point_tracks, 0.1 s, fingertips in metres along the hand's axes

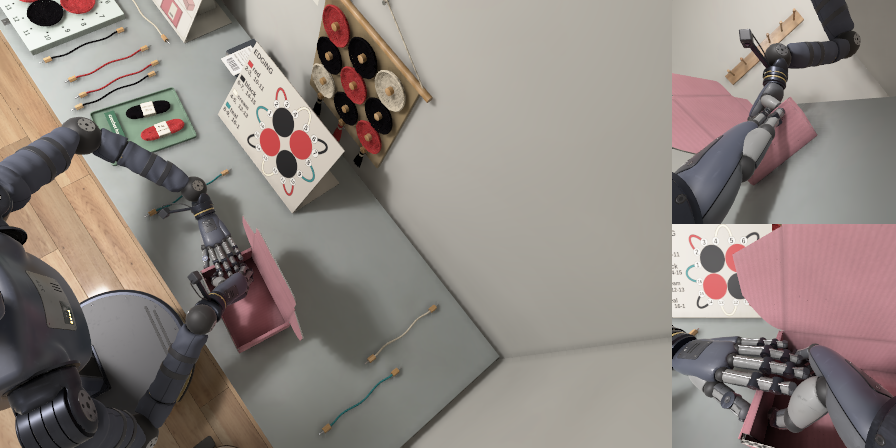R -310 135 1334, -37 -27 89, 91 -32 28, 57, tips 13 12 124, 21 84 126, 4 84 125, -13 85 122, -28 87 109. L -342 108 1368, 18 77 61, -43 -50 76, 33, tips 54 -103 77, 27 -148 91, 4 -154 101, -18 -143 99, -40 -125 83. Camera 2169, 17 -33 -93
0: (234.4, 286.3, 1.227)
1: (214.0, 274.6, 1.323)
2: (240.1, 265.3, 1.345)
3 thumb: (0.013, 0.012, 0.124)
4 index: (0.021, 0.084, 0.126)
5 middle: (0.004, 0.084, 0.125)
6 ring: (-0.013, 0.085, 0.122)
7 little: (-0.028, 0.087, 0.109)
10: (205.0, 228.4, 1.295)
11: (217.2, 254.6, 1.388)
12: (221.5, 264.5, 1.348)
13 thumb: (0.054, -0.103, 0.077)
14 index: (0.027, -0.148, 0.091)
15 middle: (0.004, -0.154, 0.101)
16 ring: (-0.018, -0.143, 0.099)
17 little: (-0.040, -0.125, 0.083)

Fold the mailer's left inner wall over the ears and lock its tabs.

0: (233.5, 284.5, 1.231)
1: (211.3, 272.9, 1.325)
2: (240.8, 263.0, 1.350)
3 thumb: (0.031, 0.002, 0.124)
7 little: (-0.028, 0.086, 0.109)
10: (207.1, 234.3, 1.304)
11: (217.4, 257.8, 1.400)
12: (221.2, 265.9, 1.376)
13 thumb: (0.045, -0.103, 0.080)
14 index: (0.027, -0.138, 0.102)
15 middle: (0.005, -0.153, 0.103)
16 ring: (-0.017, -0.142, 0.100)
17 little: (-0.038, -0.118, 0.090)
